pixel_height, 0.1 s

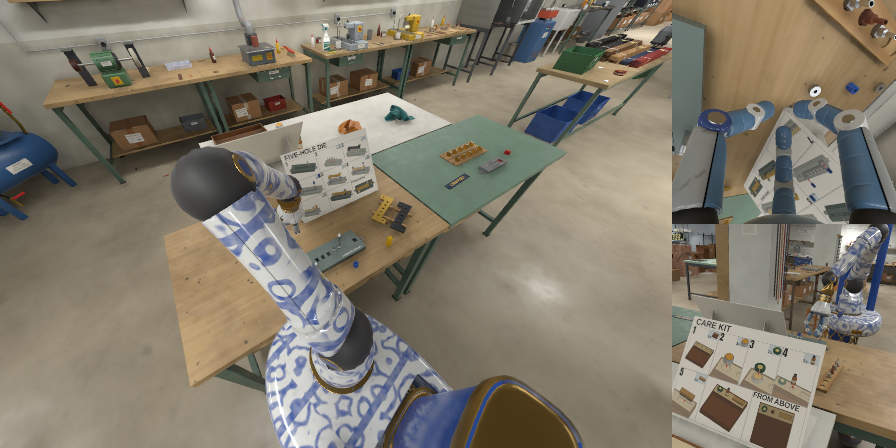R -162 638 549, -12 94 32, -40 -34 85, 23, tips 0 -20 146, 17 10 146, -18 10 146. Base. Camera 761, 0 76 65, 100 0 0

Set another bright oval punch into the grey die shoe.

R277217123495532515501t500500500i500500500m500500500 B500500500
